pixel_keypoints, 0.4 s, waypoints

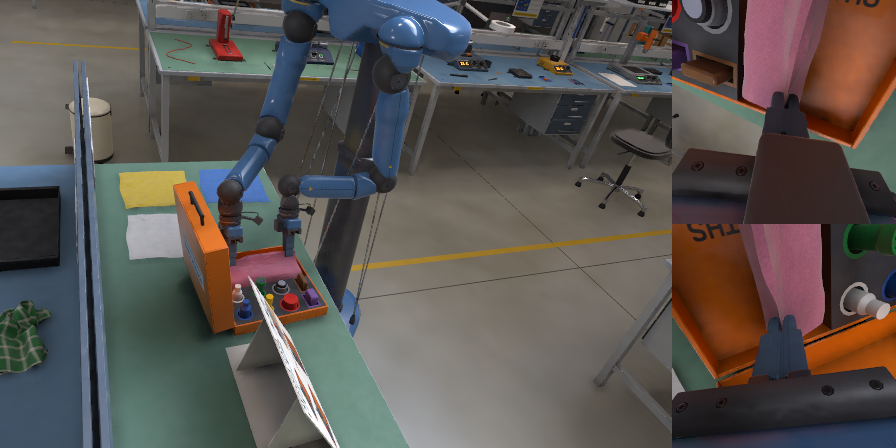R -330 118 1674, -4 96 27, 49 26 -84, 3. L -158 94 1766, -4 96 27, -48 -25 84, 2. Base. Camera 1978, 18 -81 -56

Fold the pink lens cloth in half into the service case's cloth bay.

R391503521391557515393558520 L448492520447542514449544519 B500500500
